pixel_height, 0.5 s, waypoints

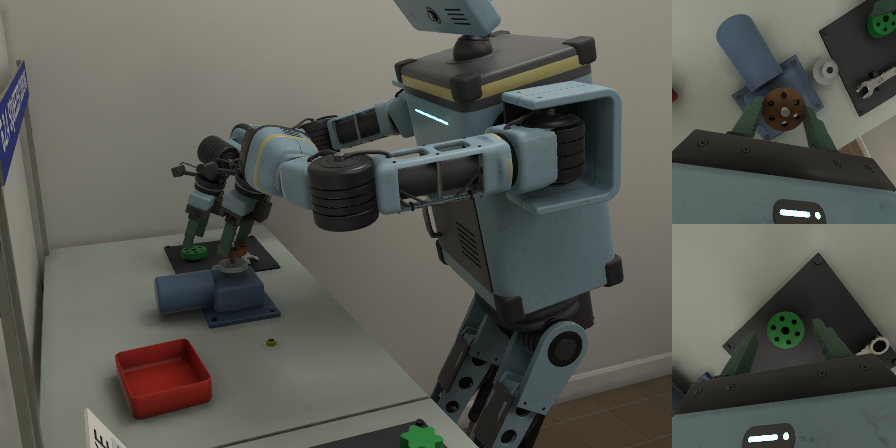R -330 509 1460, -33 94 3, 12 1 99, 76. L -200 440 1218, -33 93 14, 37 0 93, 55. Base. Camera 570, 0 31 95, 100 0 0

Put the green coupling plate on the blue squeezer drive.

R194249030500510500500 L223224181500499500490 B499500500
